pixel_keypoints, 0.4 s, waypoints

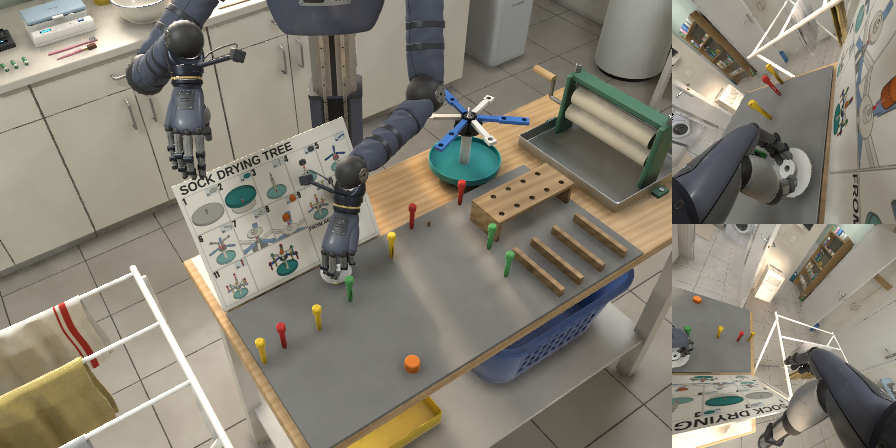R -266 -141 1278, 5 70 71, -2 71 -70, 96, tips 15 -12 123, 21 106 124, 4 106 125, -13 107 122, -28 104 102. L -1 95 1439, 6 71 71, 31 -69 66, 20, tips 15 -29 124, 24 -64 125, 6 -64 125, -10 -40 64, -21 -40 57. Base. Camera 1984, -5 -71 -71

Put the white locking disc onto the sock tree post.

R355319500372367500363421500t500500500i500500500r500500500 L476440468485496465477506475t501486496i499506498m499506498r500500496l501499497 B500500500
